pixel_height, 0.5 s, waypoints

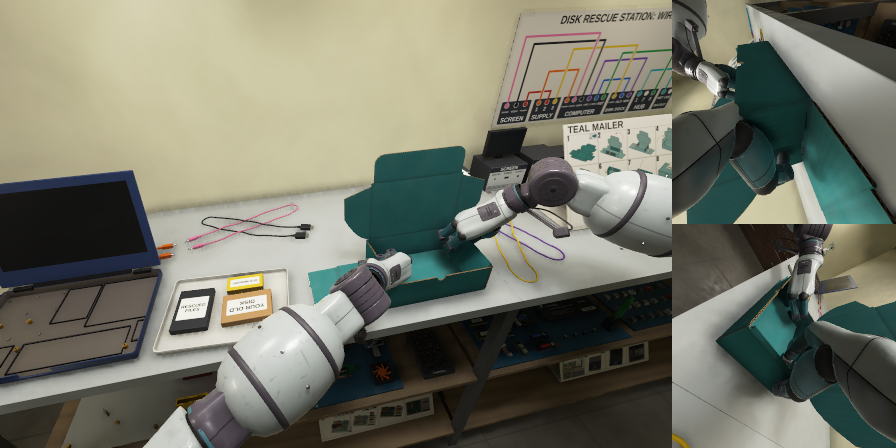R 303 534 650, -8 88 47, -98 2 -21, 15, tips 22 39 155, 32 76 153, 6 72 151. L 86 548 606, -27 42 87, -95 0 -30, 0, tips 26 -43 134, 28 -61 134, 8 -58 78. Base. Camera 586, -1 58 81, 100 2 0

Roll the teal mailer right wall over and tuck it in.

R457245042516497507486t501525493i499486494m500492496 L372260029508501501500t502479489i503514490m500501502 B500500500
